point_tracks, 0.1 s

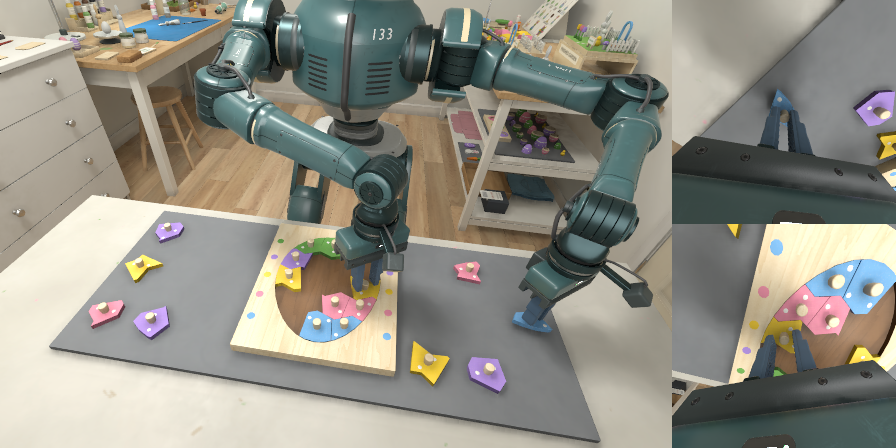R 53 100 625, -5 76 65, -90 25 -36, 24. L 334 151 593, -4 76 65, -88 27 -38, 12. Base. Camera 529, 4 -76 -65
0: (372.7, 228.4, 0.547)
1: (375.6, 275.5, 0.633)
2: (353.9, 283.2, 0.617)
10: (567.5, 264.0, 0.516)
11: (527.5, 316.7, 0.587)
12: (540.3, 309.6, 0.599)
base: (0.000, 0.000, 0.000)

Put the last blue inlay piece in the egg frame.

0: (363.5, 213.4, 0.536)
1: (368.0, 263.8, 0.621)
2: (345.2, 270.6, 0.606)
10: (565.0, 248.9, 0.496)
11: (526.1, 303.8, 0.570)
12: (535.0, 299.7, 0.577)
